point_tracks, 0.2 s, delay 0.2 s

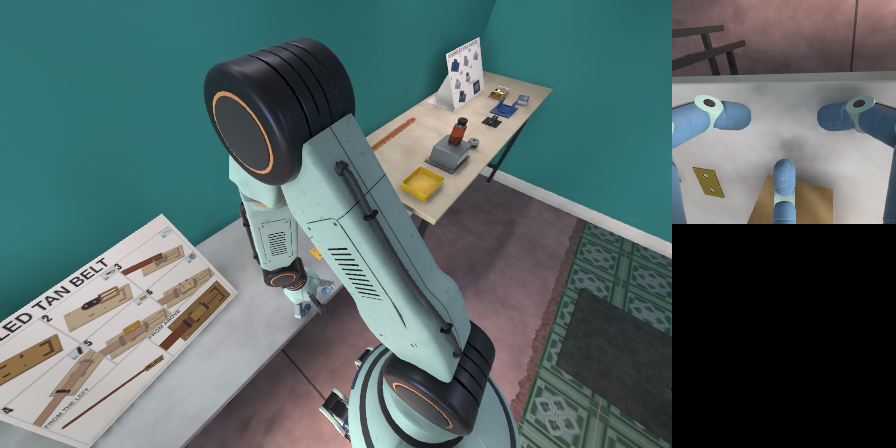R -67 206 731, 19 50 85, -96 28 6, 52, tips 0 -35 136, 30 18 136, -29 17 136. Base. Head -47 50. Camera 714, 0 -64 -77
0: (298.8, 281.7, 0.630)
1: (323.7, 290.8, 0.729)
2: (300.0, 297.2, 0.733)
3: (0.000, -0.035, 0.136)
4: (0.030, 0.018, 0.136)
5: (-0.029, 0.017, 0.136)
base: (0.000, 0.000, 0.000)
head: (-0.815, 0.876)

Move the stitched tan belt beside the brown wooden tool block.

0: (296.1, 278.5, 0.636)
1: (321.5, 287.9, 0.735)
2: (297.4, 294.4, 0.739)
5: (-0.031, 0.018, 0.136)
